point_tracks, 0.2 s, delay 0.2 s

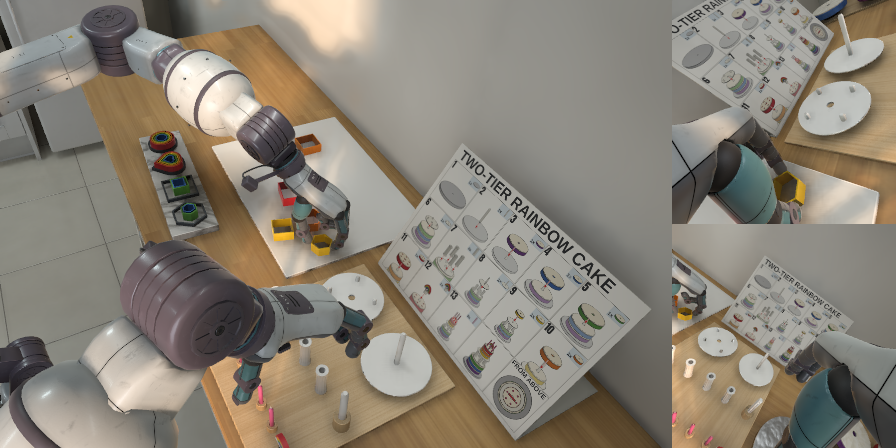R -47 168 660, -6 71 70, 84 -35 42, 119, tips 21 -14 152, 30 130 154, 6 130 155. L -29 32 1127, -3 72 69, -97 -19 15, 21, tips 22 -29 153, 23 -87 155, 9 -54 93. Base. Camera 1711, 6 -71 -70
0: (296.7, 301.7, 0.576)
1: (243.6, 389.6, 0.631)
2: (343.9, 337.3, 0.689)
3: (0.021, -0.014, 0.152)
4: (0.030, 0.130, 0.154)
5: (0.006, 0.130, 0.155)
10: (321.9, 194.6, 1.044)
11: (311.3, 236.6, 1.131)
12: (330.6, 240.5, 1.124)
13: (0.022, -0.029, 0.153)
14: (0.023, -0.087, 0.155)
15: (0.009, -0.054, 0.093)
base: (0.000, 0.000, 0.000)

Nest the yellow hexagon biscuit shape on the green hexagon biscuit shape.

10: (322.1, 190.6, 1.037)
11: (315.3, 233.9, 1.122)
12: (327.0, 236.3, 1.118)
13: (0.023, -0.036, 0.151)
14: (0.024, -0.079, 0.153)
15: (0.009, -0.054, 0.088)
